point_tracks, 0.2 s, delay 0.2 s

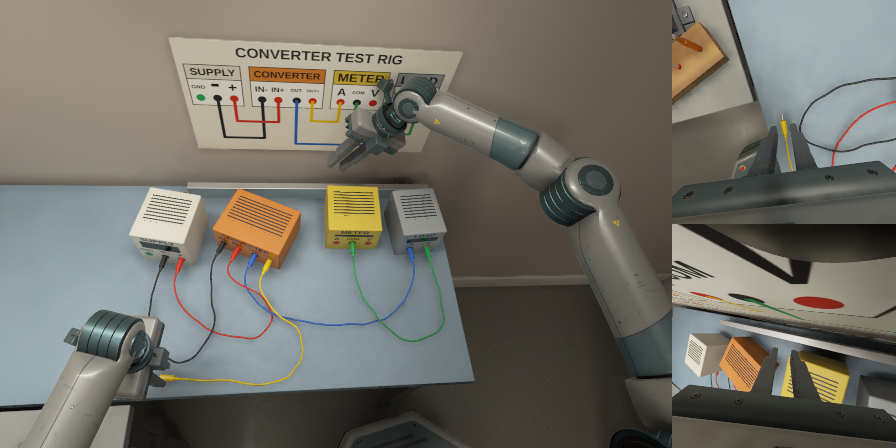R 5 -146 979, -57 36 74, 82 22 52, 23. L -349 297 814, -10 51 85, 5 -85 52, 23. Base. Camera 931, 10 -51 -85
0: (368.6, 136.1, 0.890)
1: (329.5, 159.2, 0.968)
2: (344.4, 164.7, 0.990)
10: (140.9, 359.1, 0.712)
11: (162.1, 361.6, 0.825)
12: (156.3, 384.4, 0.803)
base: (0.000, 0.000, 0.000)

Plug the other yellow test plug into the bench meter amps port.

0: (368.6, 136.1, 0.890)
1: (329.5, 159.2, 0.968)
2: (344.4, 164.6, 0.990)
10: (150.4, 363.8, 0.742)
11: (169.4, 365.4, 0.855)
12: (164.2, 387.4, 0.833)
